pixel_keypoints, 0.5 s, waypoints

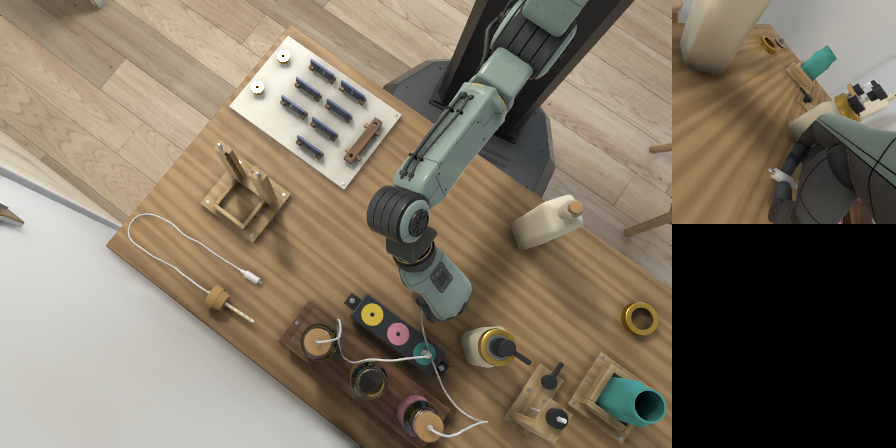R 163 125 1007, -14 33 93, 78 62 -10, 1, tips 22 41 128, 24 69 130, 8 53 80, -13 51 71. Camera 1032, 0 -19 -98

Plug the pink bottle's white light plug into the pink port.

R613585478580600479583613478t501503499i501497499m500500499r500500499
